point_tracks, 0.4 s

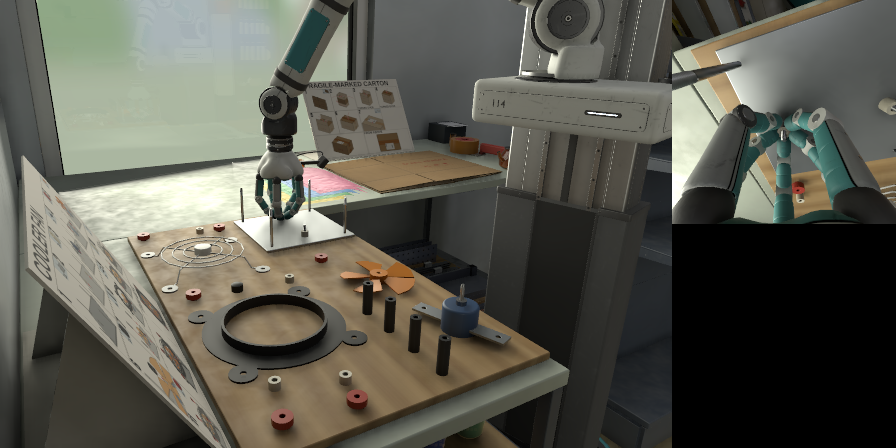R -127 -24 1233, -1 94 33, -65 24 -72, 15, tips 0 -17 144, 14 -5 144, 8 12 144, -9 12 143, -14 -4 144. Base. Camera 1243, 1 -94 -33
0: (279.1, 161.5, 1.193)
1: (285.7, 210.8, 1.246)
2: (274.7, 214.3, 1.220)
3: (0.000, -0.017, 0.144)
4: (0.014, -0.005, 0.144)
5: (0.008, 0.012, 0.144)
6: (-0.009, 0.012, 0.143)
7: (-0.014, -0.004, 0.144)
base: (0.000, 0.000, 0.000)

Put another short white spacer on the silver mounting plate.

0: (281.1, 147.8, 1.173)
1: (291.5, 197.4, 1.233)
2: (272.7, 202.8, 1.192)
3: (0.000, -0.028, 0.147)
4: (0.028, -0.009, 0.147)
5: (0.017, 0.023, 0.147)
6: (-0.017, 0.023, 0.147)
7: (-0.027, -0.009, 0.147)
